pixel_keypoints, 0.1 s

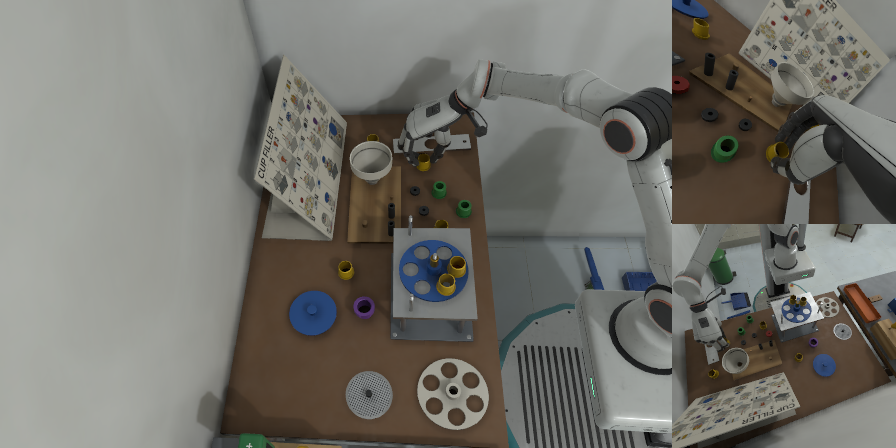R 245 -184 1436, 9 54 84, -99 -1 12, 26, tips 22 43 177, 33 90 178, 9 89 178, -14 58 82, -31 59 74. Base. Camera 1173, -10 -54 -84

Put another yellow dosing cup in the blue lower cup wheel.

R590346475594393477582393476t501512497i499494498m500494497r499501498l500500498 B500500500
